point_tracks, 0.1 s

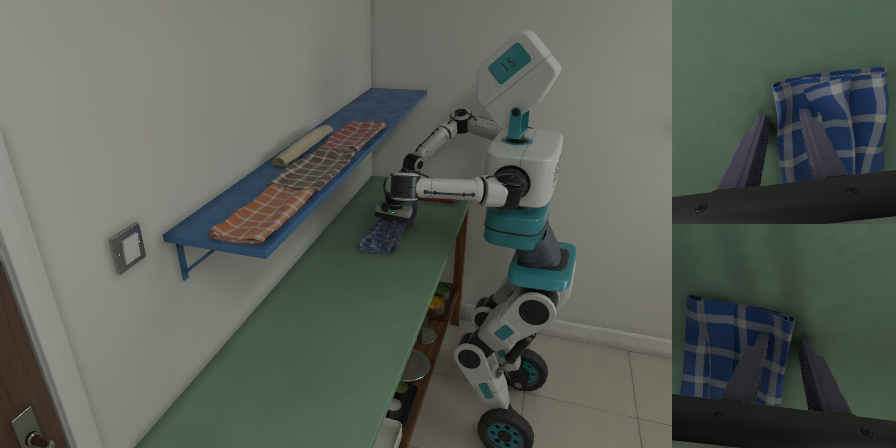R 288 -9 2209, -4 89 46, 93 20 -30, 37. L 204 80 2038, -4 88 47, -93 -21 30, 37. Base. Camera 999, -4 -90 -44
0: (408.5, 194.2, 2.154)
1: (398.7, 219.5, 2.218)
2: (412.2, 222.3, 2.201)
10: (392.0, 216.1, 1.981)
11: (381.9, 242.6, 2.047)
12: (396.4, 245.9, 2.030)
base: (0.000, 0.000, 0.000)

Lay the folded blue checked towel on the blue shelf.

0: (408.5, 194.9, 2.155)
1: (398.7, 220.2, 2.219)
2: (412.2, 223.0, 2.202)
10: (392.0, 216.6, 1.982)
11: (381.9, 243.1, 2.048)
12: (396.4, 246.4, 2.031)
